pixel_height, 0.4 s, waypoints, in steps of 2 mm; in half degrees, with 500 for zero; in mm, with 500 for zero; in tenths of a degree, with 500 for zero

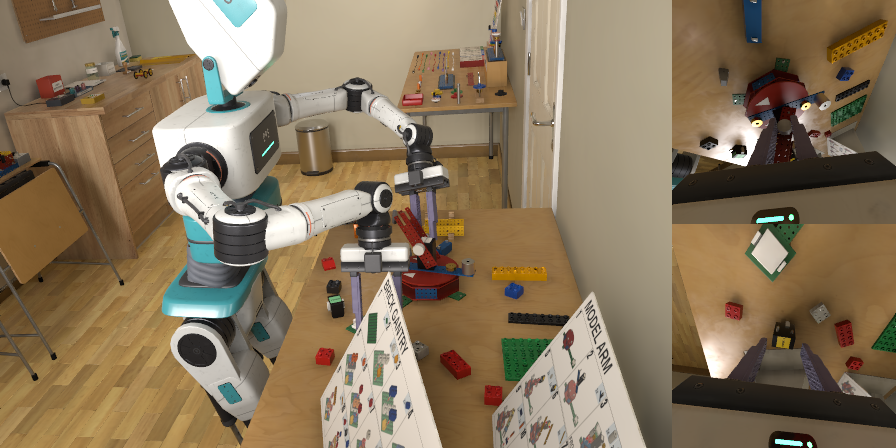R 11 709 1022, -4 96 -26, 99 0 -16, 63. L 150 691 1363, -3 80 -60, 89 -26 -39, 26. Base. Camera 1607, -4 42 91, 99 10 0

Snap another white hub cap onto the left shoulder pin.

R378327449500500500500 L425236458499501500495 B500500499
